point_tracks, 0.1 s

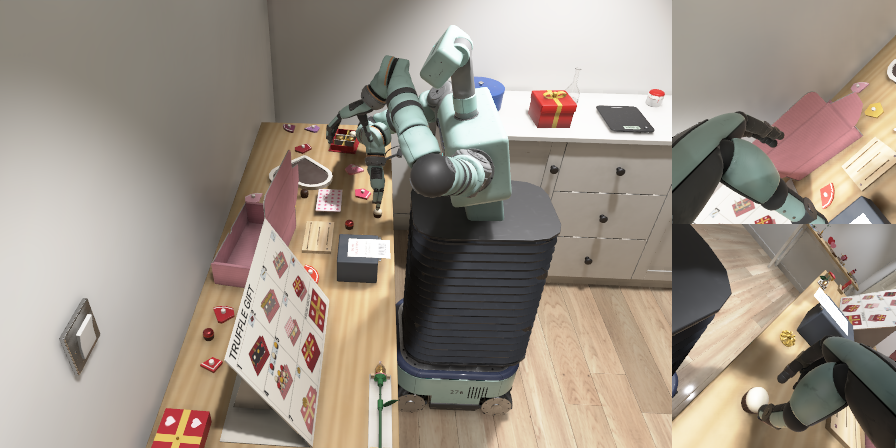R 129 -65 1764, 0 79 61, -6 61 -79, 18, tips 13 18 105, 13 61 105, 6 36 62. L 37 -216 1433, 0 79 61, 100 3 -4, 81, tips 13 10 103, 18 -89 104, 3 -90 105. Base. Camera 1874, 0 -79 -61
0: (378.7, 169.0, 1.691)
1: (376.8, 198.4, 1.779)
2: (376.8, 205.5, 1.749)
3: (0.013, 0.018, 0.105)
4: (0.013, 0.061, 0.105)
5: (0.006, 0.036, 0.062)
10: (350.3, 92.8, 1.360)
11: (369.6, 137.7, 1.431)
12: (329.6, 136.8, 1.435)
13: (0.013, 0.010, 0.103)
14: (0.018, -0.089, 0.104)
15: (0.003, -0.090, 0.105)
base: (0.000, 0.000, 0.000)

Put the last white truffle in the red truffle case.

0: (378.6, 173.2, 1.700)
1: (376.7, 201.7, 1.791)
2: (376.6, 210.0, 1.756)
3: (0.013, 0.014, 0.105)
4: (0.013, 0.064, 0.105)
5: (0.006, 0.037, 0.062)
10: (350.3, 92.7, 1.360)
11: (369.6, 137.6, 1.431)
12: (329.6, 136.7, 1.435)
base: (0.000, 0.000, 0.001)
